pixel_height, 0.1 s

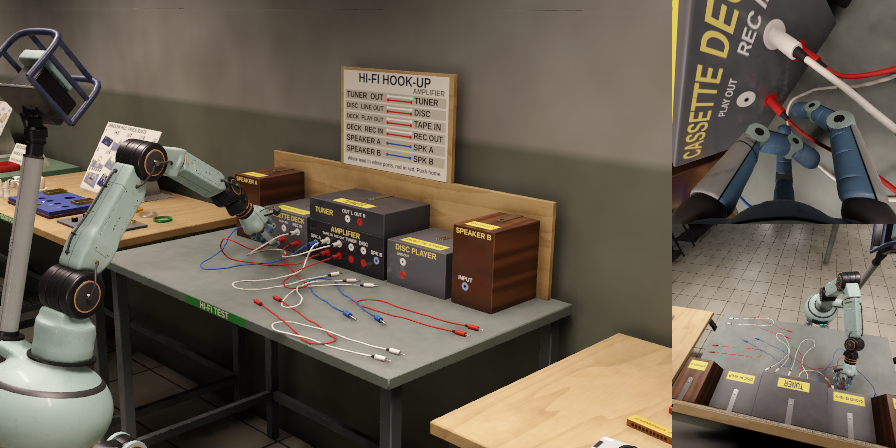R -189 703 2622, 52 70 49, -51 71 -48, 29, tips 0 28 101, 17 9 147, -17 10 146. Base. Camera 745, 0 24 97, 100 0 0

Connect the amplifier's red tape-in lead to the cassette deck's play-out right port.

R273238045500500500499t500500501i499500500m500500500 B500500500
